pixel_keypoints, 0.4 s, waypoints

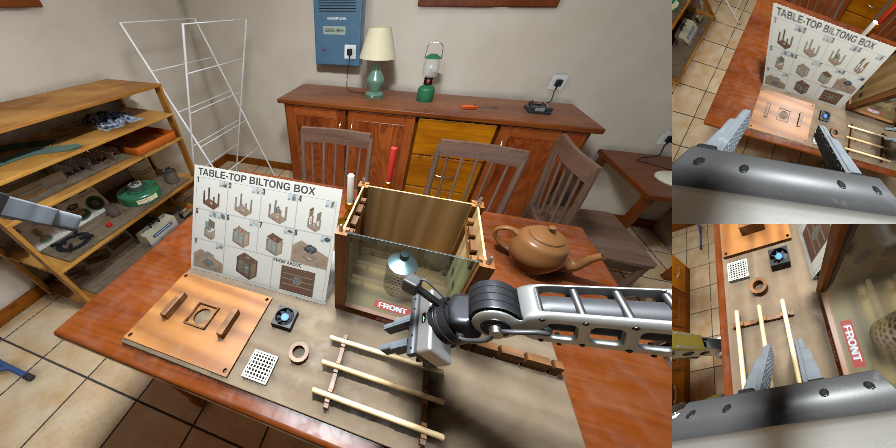R 103 221 494, -55 50 67, 30 -62 72, 31. L -383 -11 325, 13 26 96, 98 14 -17, 90. Base. Camera 609, 0 -76 -65

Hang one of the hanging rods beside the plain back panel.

R592674632546707615550673608 L088423500 B500500500
